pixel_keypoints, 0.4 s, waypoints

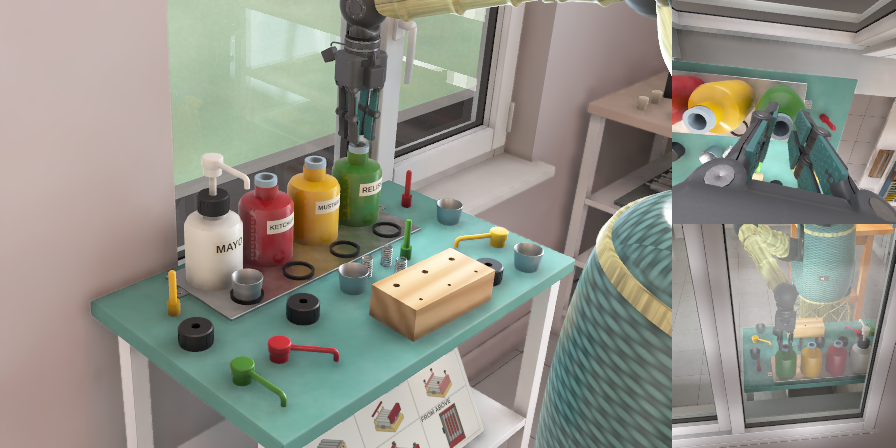R 39 -175 1582, -5 88 47, 82 -23 52, 24. Camera 751, 5 -89 -46

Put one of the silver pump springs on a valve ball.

R544266467530367465547357472
